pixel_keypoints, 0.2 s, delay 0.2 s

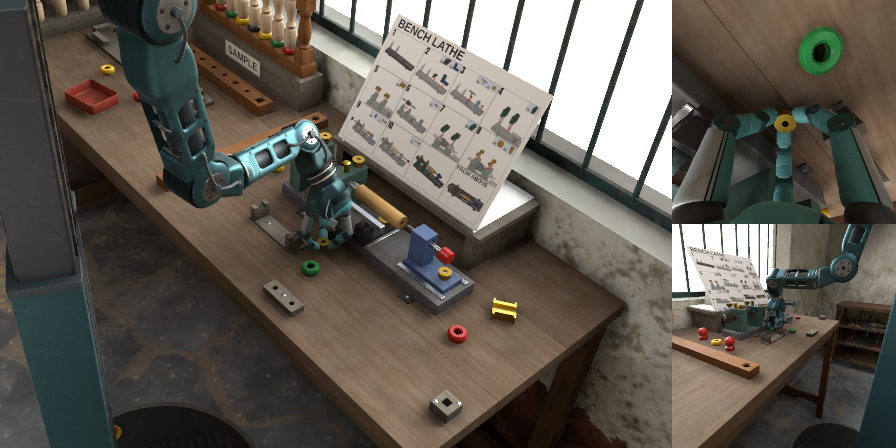R -25 36 1647, -7 77 63, -90 -32 29, 20, tips 0 -17 152, 17 10 152, -15 9 152. Base. Camera 1093, 7 -77 -64

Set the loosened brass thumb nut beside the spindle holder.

R491457500493528501482521499t500500499i501500500m499500500 B500500500
